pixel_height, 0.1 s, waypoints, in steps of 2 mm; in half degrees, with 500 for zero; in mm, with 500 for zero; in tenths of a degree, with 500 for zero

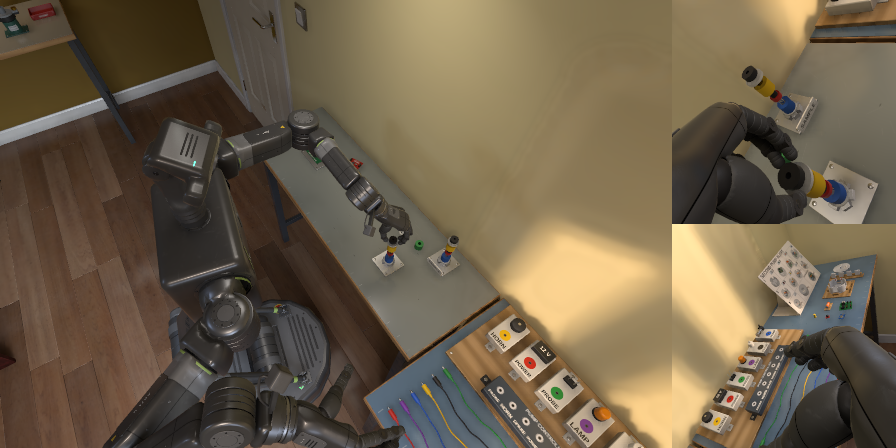R 51 642 94, 65 54 54, 62 4 -78, 96, tips 15 -12 123, 21 106 124, 4 106 125, -13 107 122, -28 104 102. L 168 957 592, 0 100 -1, -100 0 5, 28, tips 15 -25 125, 24 -68 126, 7 -68 126, -10 -43 58, -22 -41 51. Base. Camera 1962, -1 83 56, 100 1 0

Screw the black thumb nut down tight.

R370400660500500500500 L393238503500415501501t499501500i500501500m500500500r500503507l501502507 B500500500
